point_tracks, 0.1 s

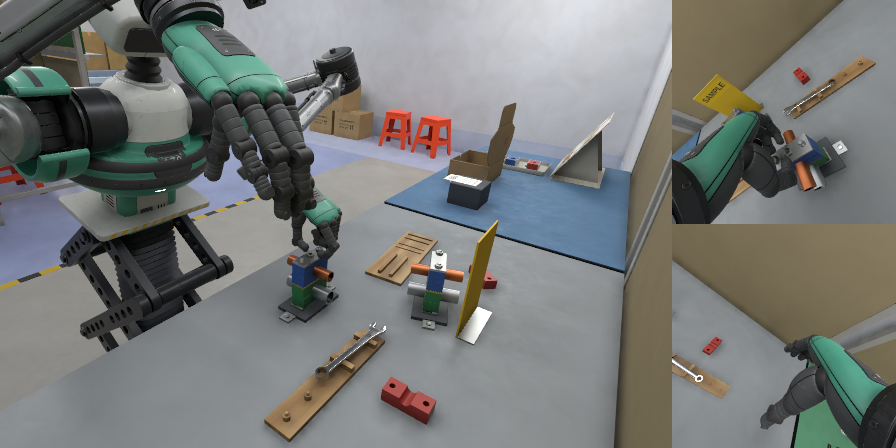R -76 -38 367, -6 91 41, 82 28 -51, 96, tips 15 -12 123, 21 106 124, 4 106 125, -13 107 122, -28 104 102. L -43 61 759, -6 91 41, -81 -28 51, 12, tips 18 -28 106, 18 -66 108, 6 -43 74, -10 -39 64, -21 -39 59. Base. Camera 483, 6 -91 -42
0: (249.5, 40.7, 0.317)
1: (213.0, 169.0, 0.396)
2: (301.7, 197.5, 0.337)
3: (0.015, -0.012, 0.123)
4: (0.021, 0.106, 0.124)
5: (0.004, 0.106, 0.125)
6: (-0.013, 0.107, 0.122)
7: (-0.028, 0.104, 0.102)
10: (314.7, 196.3, 0.709)
11: (306.2, 251.9, 0.767)
12: (319.0, 257.2, 0.751)
13: (0.018, -0.028, 0.106)
14: (0.018, -0.066, 0.108)
15: (0.006, -0.043, 0.074)
16: (-0.010, -0.039, 0.064)
17: (-0.021, -0.039, 0.059)
base: (0.000, 0.000, 0.000)

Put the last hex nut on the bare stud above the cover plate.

0: (249.4, 40.7, 0.317)
1: (212.9, 169.0, 0.396)
2: (301.7, 197.4, 0.337)
10: (314.9, 193.4, 0.707)
11: (306.4, 249.4, 0.764)
12: (319.2, 254.6, 0.748)
16: (-0.010, -0.040, 0.065)
